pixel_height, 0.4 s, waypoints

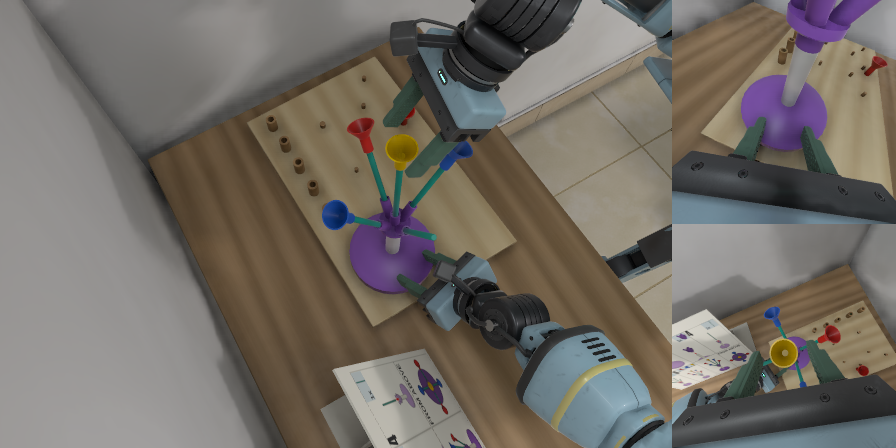R 47 594 350, -48 86 -18, -32 2 95, 61. L 81 924 306, -54 62 57, 72 0 69, 49. Base. Camera 973, -5 92 39, 100 6 0

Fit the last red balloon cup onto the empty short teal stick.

R432104378500500500500 L417271033497500497501
